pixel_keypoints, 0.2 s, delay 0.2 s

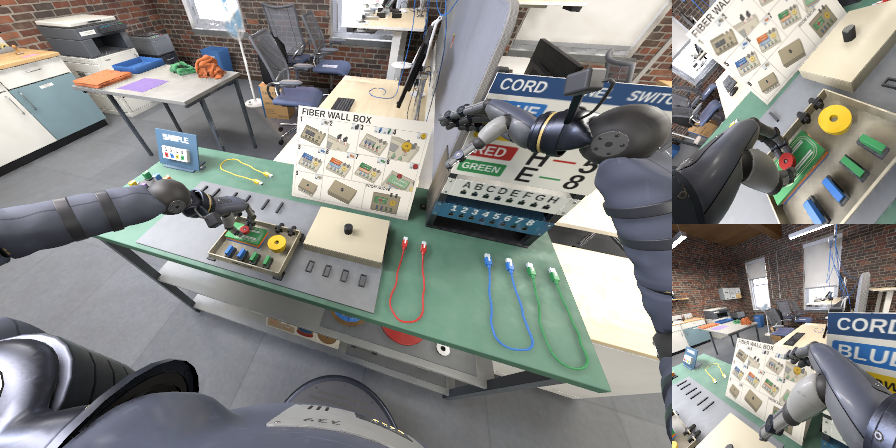R 225 -170 450, -71 22 67, 9 -91 40, 96, tips 15 -12 123, 21 106 124, 4 106 125, -13 107 122, -28 104 102. L -269 15 655, 0 66 75, -56 62 -55, 18, tips 15 -30 124, 23 -64 125, 5 -64 125, -10 -43 56, -22 -42 51. Base. Camera 563, 0 -65 -76

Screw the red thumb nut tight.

R686321500 L393461500404507512412504490t499486496i499506498m501506498r500500500l500500500 B500500500
